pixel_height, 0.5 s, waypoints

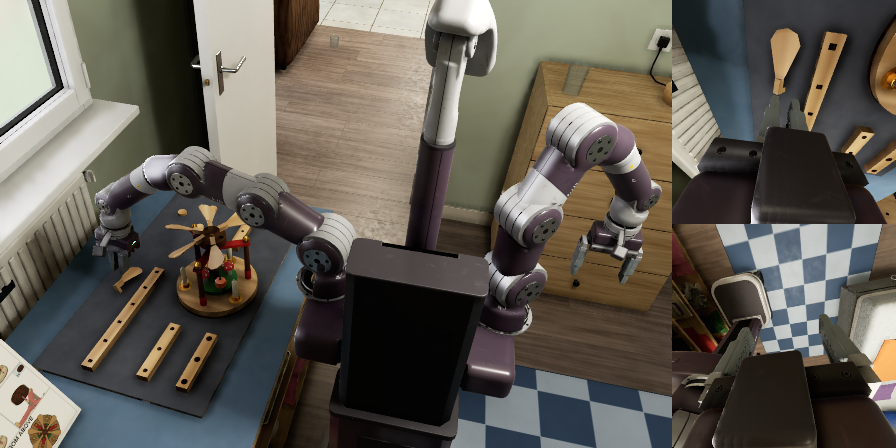R 632 869 896, 0 100 0, 98 0 -21, 94. L -508 1066 1054, -12 99 0, 93 11 -34, 15. Base. Camera 1166, 3 65 76, 100 -5 0

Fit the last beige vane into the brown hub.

R598271297500500500500 L118276059501500501500 B500500500
